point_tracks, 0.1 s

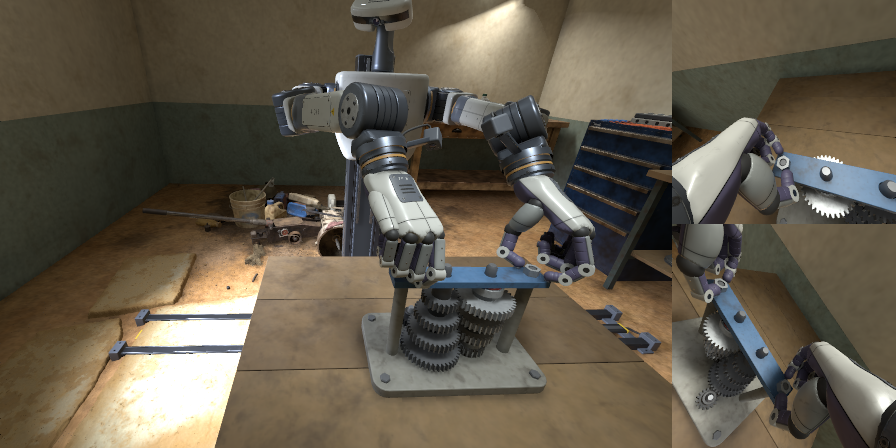R 87 72 397, -11 91 40, 46 40 -79, 12, tips 17 28 106, 18 66 107, 6 44 74, -10 40 66, -21 39 59. L 266 72 409, -30 93 21, -63 -35 69, 13, tips 17 -27 107, 17 -67 108, 6 -44 74, -10 -40 65, -22 -39 59. Base. Camera 386, 3 -90 -43
0: (420.9, 190.6, 0.350)
1: (393.2, 270.7, 0.410)
2: (408.3, 283.7, 0.385)
3: (0.017, 0.028, 0.106)
4: (0.018, 0.066, 0.107)
5: (0.006, 0.044, 0.074)
6: (-0.010, 0.040, 0.066)
7: (-0.021, 0.039, 0.059)
10: (569.8, 191.9, 0.384)
11: (516.9, 270.2, 0.421)
12: (542.9, 281.7, 0.398)
13: (0.017, -0.027, 0.107)
14: (0.017, -0.067, 0.108)
15: (0.006, -0.044, 0.074)
16: (-0.010, -0.040, 0.065)
17: (-0.022, -0.039, 0.059)
base: (0.000, 0.000, 0.000)

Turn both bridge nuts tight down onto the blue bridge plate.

0: (420.7, 190.9, 0.350)
1: (392.6, 270.6, 0.411)
2: (408.4, 284.3, 0.384)
3: (0.018, 0.027, 0.106)
4: (0.017, 0.067, 0.108)
10: (569.5, 191.9, 0.384)
11: (516.5, 270.2, 0.421)
12: (542.6, 281.7, 0.398)
14: (0.017, -0.067, 0.107)
15: (0.006, -0.044, 0.073)
17: (-0.021, -0.039, 0.059)
